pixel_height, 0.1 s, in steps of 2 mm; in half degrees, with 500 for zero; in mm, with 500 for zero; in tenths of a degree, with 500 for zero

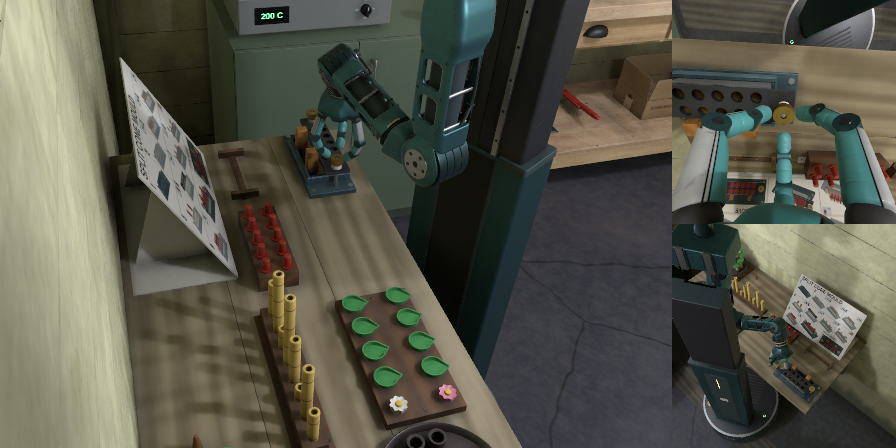R 50 815 1224, 0 100 0, -17 0 -99, 34, tips 0 -26 152, 22 12 152, -21 12 152. Base. Camera 1741, 4 64 77, 100 -6 0

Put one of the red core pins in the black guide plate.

R337147465500500500503t500500500i502501500m498501500 B500500500
